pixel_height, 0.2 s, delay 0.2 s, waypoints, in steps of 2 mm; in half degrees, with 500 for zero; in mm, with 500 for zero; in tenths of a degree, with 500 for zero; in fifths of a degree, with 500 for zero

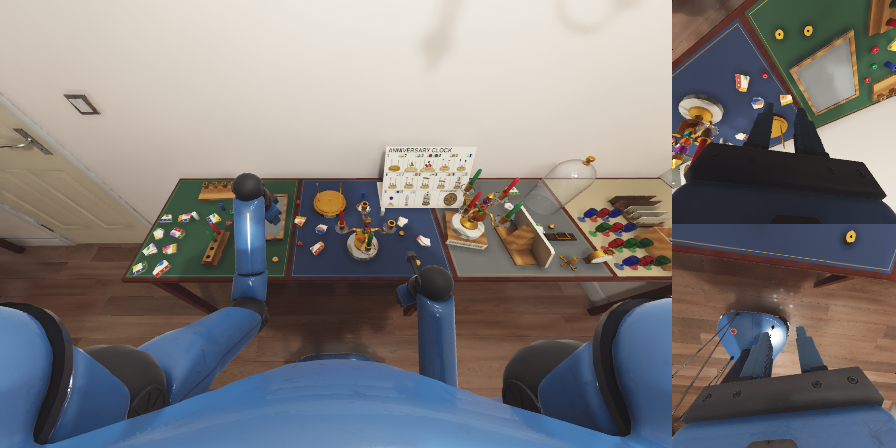R 213 690 219, 0 98 18, 95 -5 29, 35. L -222 621 472, 0 95 30, -77 -20 61, 31. Base. Head -1 54. Camera 1681, 0 81 58, 100 0 0

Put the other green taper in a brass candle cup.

R401300476 L274223510499500500500 B500500500 E504501
